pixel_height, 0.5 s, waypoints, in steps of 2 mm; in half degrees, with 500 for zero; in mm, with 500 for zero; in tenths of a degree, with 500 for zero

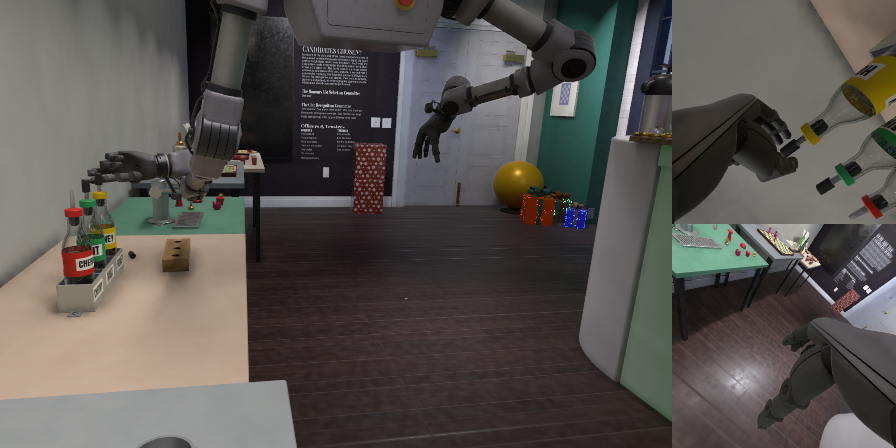R 288 148 1524, 0 100 0, -35 0 94, 96, tips 15 -12 123, 26 105 124, 5 106 125, -16 106 122, -40 102 103. L -549 187 1148, -33 0 -94, 94 -5 -33, 28, tips 15 -26 124, 22 -69 125, 5 -68 125, -11 -40 64, -27 -37 58. Base. Camera 1188, 1 24 97, 100 -3 0

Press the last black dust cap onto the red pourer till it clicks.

R426156520 L118182490534484505514t500507500i500495500m500494500r500500501l500500501 B500500500
